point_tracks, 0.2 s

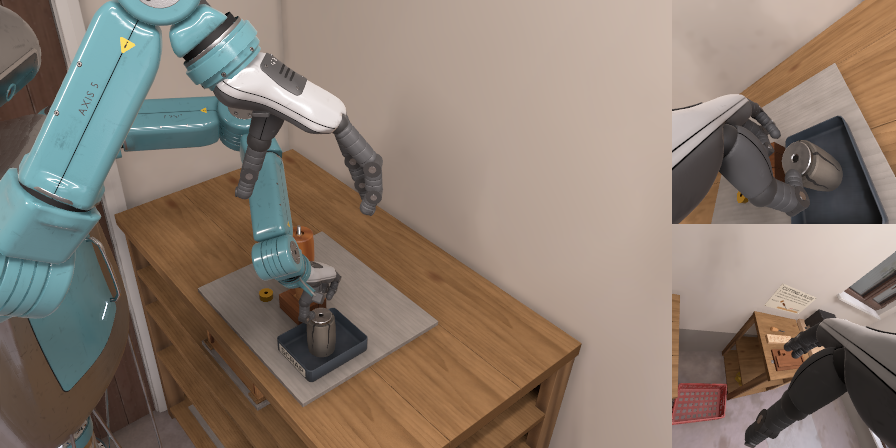R -28 -31 613, 1 81 58, 99 7 -10, 96, tips 15 -12 123, 21 106 124, 4 106 125. L -31 168 1280, 1 81 58, -53 49 -69, 30, tips 16 -16 107, 16 -78 108, 6 -44 74. Base. Camera 1005, -1 -81 -58
0: (300.0, 68.8, 0.543)
1: (244.3, 186.4, 0.618)
2: (366.2, 194.0, 0.607)
3: (0.015, -0.012, 0.123)
4: (0.021, 0.106, 0.124)
5: (0.004, 0.106, 0.125)
10: (318.2, 261.0, 1.210)
11: (312.3, 316.3, 1.263)
12: (326.3, 301.4, 1.297)
13: (0.016, -0.016, 0.107)
14: (0.016, -0.078, 0.108)
15: (0.006, -0.044, 0.074)
base: (0.000, 0.000, 0.000)

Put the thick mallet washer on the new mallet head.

0: (300.0, 68.9, 0.543)
1: (244.3, 186.4, 0.619)
2: (366.2, 194.1, 0.607)
10: (318.3, 268.1, 1.220)
11: (312.6, 322.6, 1.273)
12: (326.4, 307.7, 1.307)
14: (0.016, -0.078, 0.107)
15: (0.006, -0.044, 0.075)
